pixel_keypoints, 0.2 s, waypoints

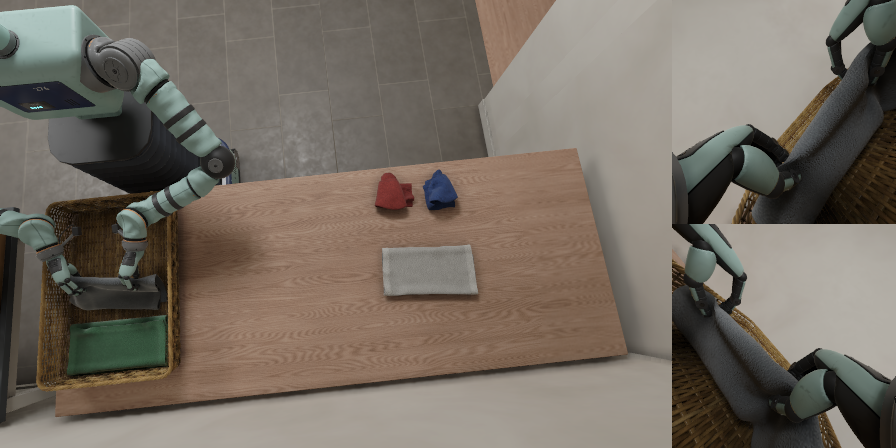R -755 188 1086, 23 65 73, 33 65 -68, 5, tips 14 32 104, 17 49 105, 4 49 104. L -597 174 1088, -5 69 73, 11 -72 69, 5, tips 17 -31 103, 17 -49 104, 3 -49 103. Base. Camera 1186, -1 -20 -98

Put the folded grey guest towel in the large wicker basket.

R219555509250585507249591514t500513495i500491497m499498499 L287545509304577507302585514t498487495i500508497m500502499 B500500500
